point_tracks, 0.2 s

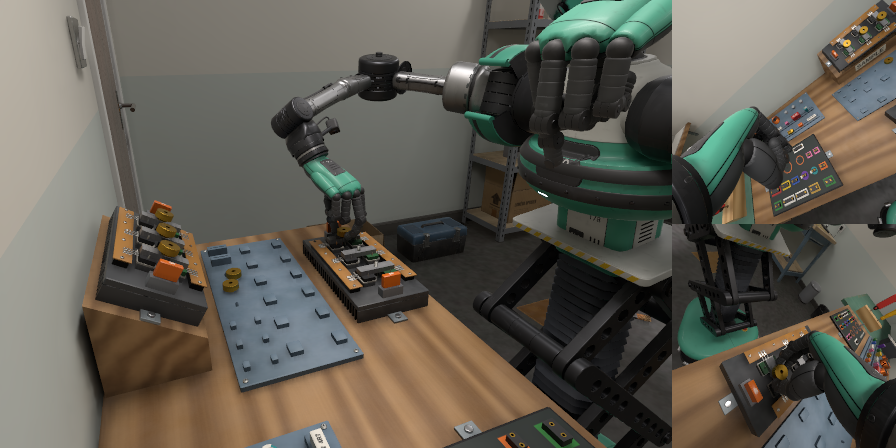R 13 8 822, 0 92 38, 81 23 -54, 20, tips 15 30 125, 24 65 126, 7 65 127, -10 40 66, -22 39 59. L 182 -59 359, 0 93 38, 93 -14 35, 0, tips 21 -44 81, 17 -48 125, 6 -43 74, -10 -40 66, -22 -38 60. Base. Camera 387, 0 -93 -38
0: (342.6, 165.0, 0.776)
1: (333.3, 224.9, 0.833)
2: (350.8, 229.8, 0.811)
3: (0.015, 0.030, 0.125)
4: (0.024, 0.065, 0.126)
5: (0.007, 0.065, 0.127)
6: (-0.010, 0.040, 0.066)
7: (-0.022, 0.039, 0.059)
10: (588.7, -13.9, 0.314)
11: (565.9, 150.5, 0.363)
12: (547.6, 152.5, 0.356)
13: (0.021, -0.044, 0.081)
14: (0.017, -0.048, 0.125)
15: (0.006, -0.043, 0.074)
16: (-0.010, -0.040, 0.066)
17: (-0.022, -0.038, 0.060)
base: (0.000, 0.000, 0.000)

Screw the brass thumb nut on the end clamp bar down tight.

0: (342.2, 165.5, 0.777)
1: (335.9, 226.0, 0.830)
2: (346.9, 229.2, 0.817)
3: (0.017, 0.044, 0.119)
4: (0.022, 0.060, 0.123)
5: (0.006, 0.060, 0.122)
6: (-0.010, 0.040, 0.064)
7: (-0.021, 0.039, 0.057)
10: (587.5, -13.9, 0.315)
11: (564.9, 150.2, 0.363)
12: (546.6, 152.3, 0.356)
13: (0.021, -0.044, 0.080)
